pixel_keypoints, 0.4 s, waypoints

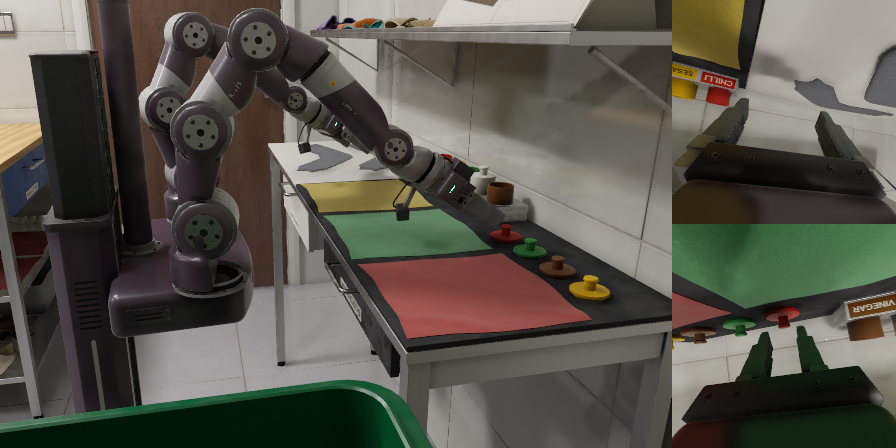R 275 -18 1044, 82 51 27, -12 -31 94, 36. L 52 -207 1519, 72 43 55, -48 -27 83, 94. Base. Camera 1208, 0 -95 -31

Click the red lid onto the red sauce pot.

R617447511674506511661493510 L486343500
